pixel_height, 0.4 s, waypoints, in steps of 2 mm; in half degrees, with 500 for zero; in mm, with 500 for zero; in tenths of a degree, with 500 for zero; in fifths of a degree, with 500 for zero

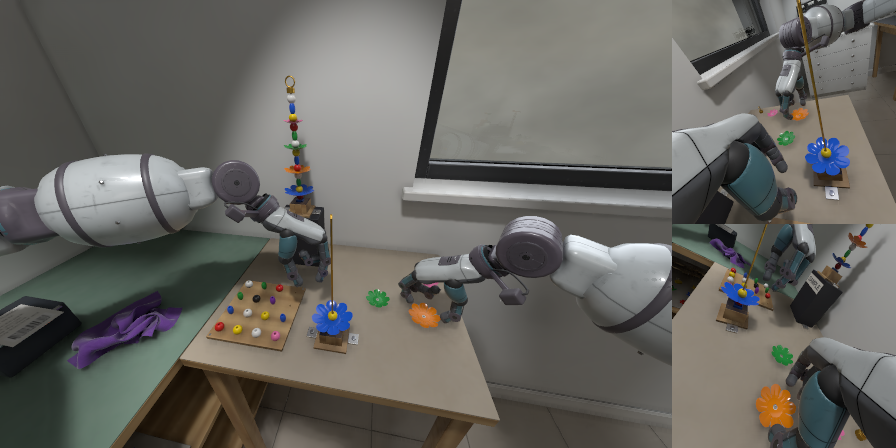R 215 437 361, 0 100 0, -78 -1 63, 40, tips 22 17 145, 22 100 147, 9 54 93. L -63 360 384, 6 98 -21, -96 0 -29, 13, tips 21 -34 153, 23 -82 155, 9 -54 93. Base. Head 10 30. Camera 1266, 0 50 87, 100 0 0

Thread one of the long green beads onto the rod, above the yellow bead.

R426307415500500500501t499500500i500500500m500500501 L262273430508474504501t500501500i499500500m499500500 B500500500
